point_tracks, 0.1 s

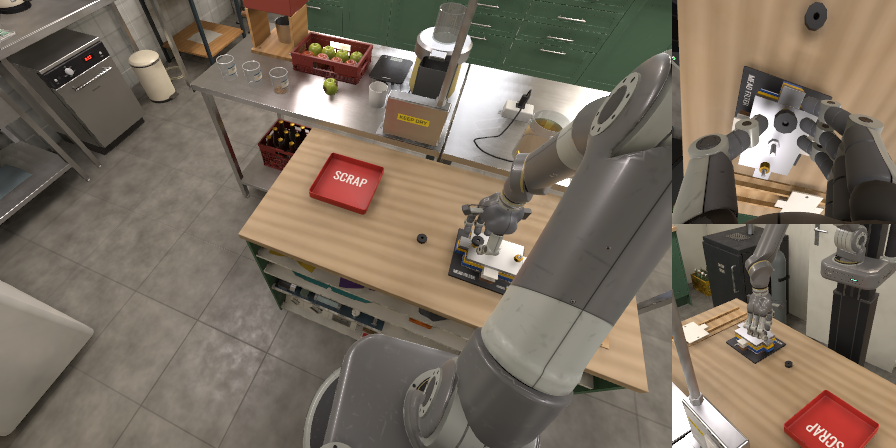R 424 44 882, 0 55 84, 12 -83 55, 43, tips 0 -34 176, 30 31 178, 0 32 179, -30 31 178. Base. Camera 1729, 0 -55 -83
0: (498.2, 214.5, 0.781)
1: (481.1, 247.3, 0.865)
2: (477.9, 228.9, 0.899)
3: (0.000, -0.034, 0.176)
4: (0.030, 0.031, 0.178)
5: (0.000, 0.032, 0.179)
6: (-0.030, 0.031, 0.178)
base: (0.000, 0.000, 0.000)

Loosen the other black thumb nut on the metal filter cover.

0: (497.4, 214.4, 0.782)
1: (475.3, 245.6, 0.868)
2: (482.8, 230.4, 0.896)
4: (0.030, 0.032, 0.178)
